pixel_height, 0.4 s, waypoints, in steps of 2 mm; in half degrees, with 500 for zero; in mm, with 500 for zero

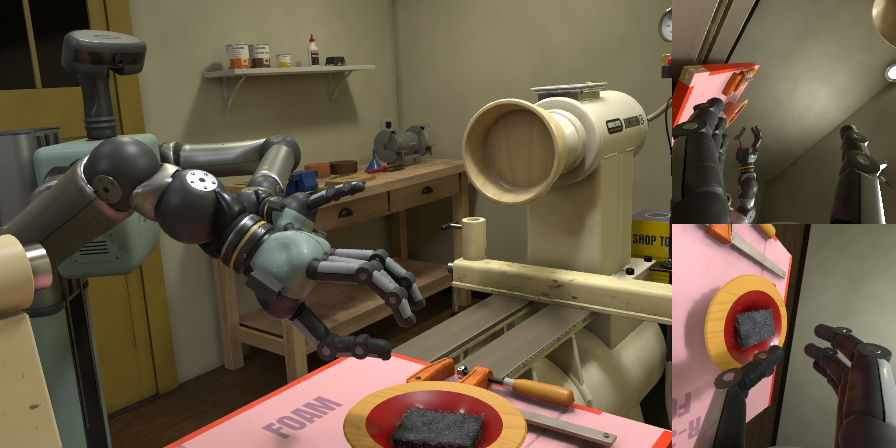R 28 237 591, 78 56 -27, 53 -83 -19, 23, tips 0 -10 145, 23 42 147, 0 31 147, -23 42 147. L -9 221 1049, 71 7 -70, 44 -82 36, 126, tips 0 76 145, 23 -74 147, 0 -74 147, -23 -74 147. Camera 1329, -1 20 98, 100 7 0

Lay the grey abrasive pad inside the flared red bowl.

R371283573493501482499t500500500i500500500m500500500r500500500 L338226554500500500500t500500500i500501500m500499500r500501500
